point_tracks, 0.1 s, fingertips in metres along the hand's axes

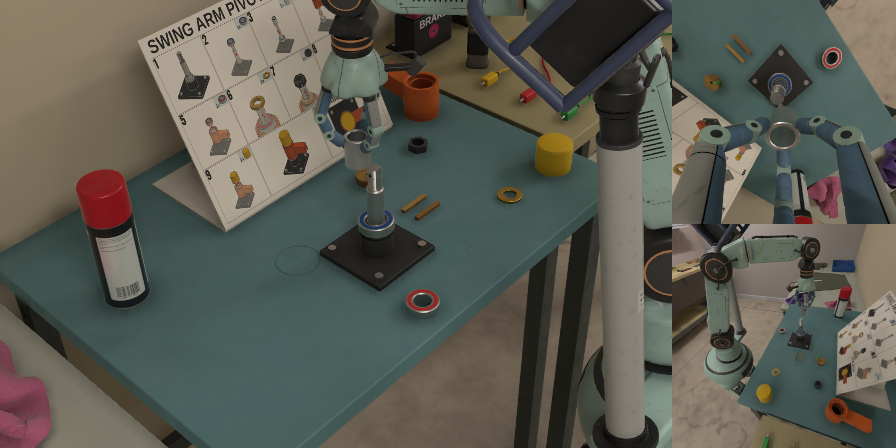R 31 -131 1529, 5 77 63, -47 58 -67, 34, tips 0 -26 146, 21 12 146, -21 12 146. Base. Camera 1104, -5 -78 -63
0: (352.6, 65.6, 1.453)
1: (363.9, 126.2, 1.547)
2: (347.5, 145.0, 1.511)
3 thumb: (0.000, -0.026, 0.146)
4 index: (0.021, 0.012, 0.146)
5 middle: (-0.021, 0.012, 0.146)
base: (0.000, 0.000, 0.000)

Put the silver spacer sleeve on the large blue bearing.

0: (367.6, 64.3, 1.461)
1: (376.2, 127.0, 1.550)
2: (364.7, 140.6, 1.524)
3 thumb: (0.000, -0.013, 0.141)
4 index: (0.005, 0.003, 0.139)
5 middle: (-0.006, 0.002, 0.139)
